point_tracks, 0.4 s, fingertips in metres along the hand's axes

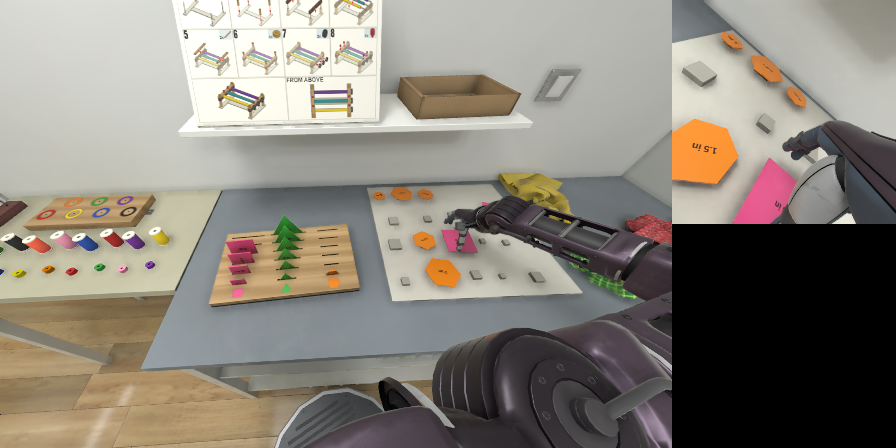R 343 29 653, 0 67 74, 5 -74 67, 81, tips 13 -11 103, 20 89 104, 5 89 105, -8 33 56, -18 33 50. Base. Head -28 47. Camera 556, 0 -68 -73
0: (471.4, 202.4, 0.564)
1: (458.3, 246.8, 0.619)
2: (447.7, 220.2, 0.687)
3 thumb: (0.013, -0.011, 0.103)
4 index: (0.020, 0.089, 0.104)
5 middle: (0.005, 0.089, 0.105)
6 ring: (-0.008, 0.033, 0.056)
7 little: (-0.018, 0.033, 0.050)
base: (0.000, 0.000, 0.000)
head: (-0.489, 0.819)

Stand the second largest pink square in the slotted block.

0: (482.1, 204.0, 0.572)
1: (468.1, 247.7, 0.628)
2: (457.3, 221.4, 0.695)
3 thumb: (0.012, -0.011, 0.103)
5 middle: (0.005, 0.090, 0.105)
6 ring: (-0.008, 0.034, 0.055)
7 little: (-0.018, 0.033, 0.049)
head: (-0.491, 0.819)
